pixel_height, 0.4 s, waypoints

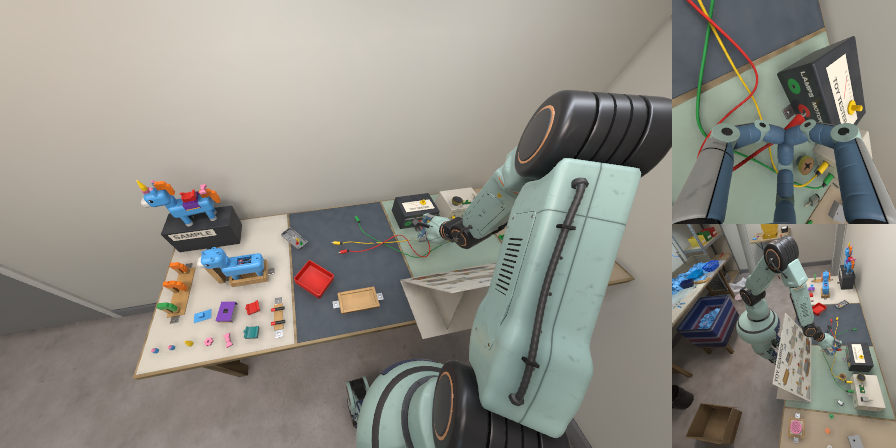R 330 671 506, -10 79 61, 72 -37 59, 2, tips 0 -7 133, 6 5 131, -10 8 132. Base. Camera 748, 0 78 62, 100 0 0

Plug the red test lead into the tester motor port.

R424232039498511500498t500507495i495496496m507494494 B500500500
